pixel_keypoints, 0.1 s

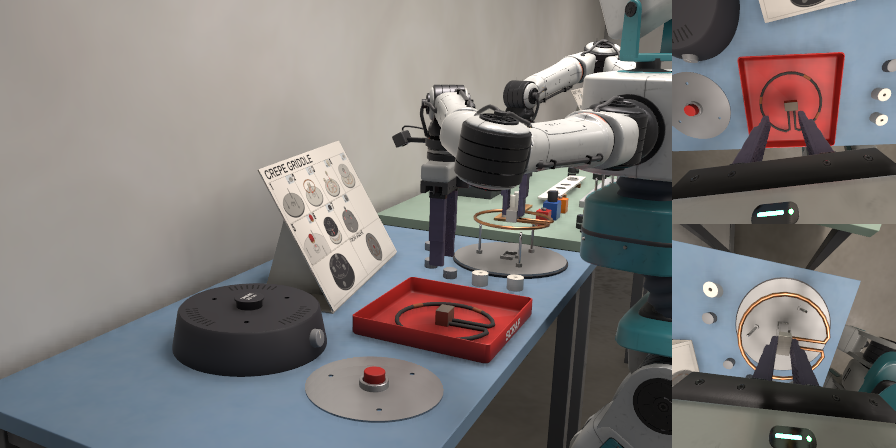R 405 -32 1657, 0 97 25, 88 12 -46, 23. L 184 52 1264, 0 97 24, 41 -22 88, 52. Base. Camera 502, 0 -97 -25

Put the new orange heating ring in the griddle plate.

R677399499670476496678478502 L608443497611536498599552497 B500500499
